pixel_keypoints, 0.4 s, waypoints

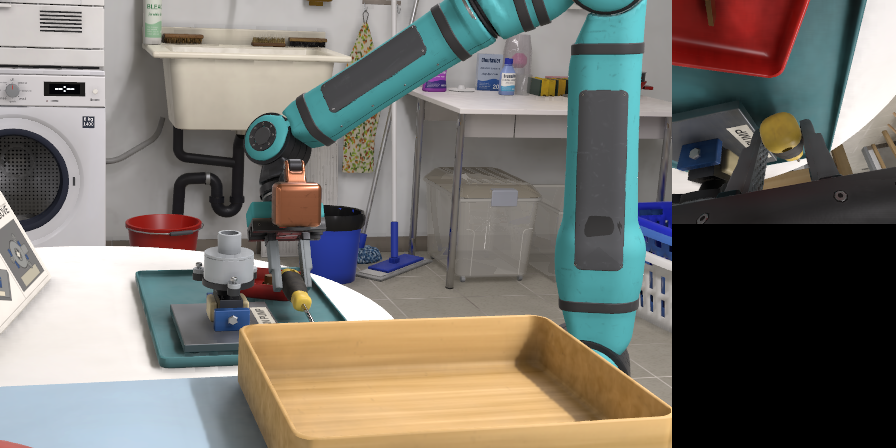R -65 85 1649, 11 93 -36, 96 -1 27, 33. Camera 1217, 5 -97 -22

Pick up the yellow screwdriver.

R446357458430480496457478498
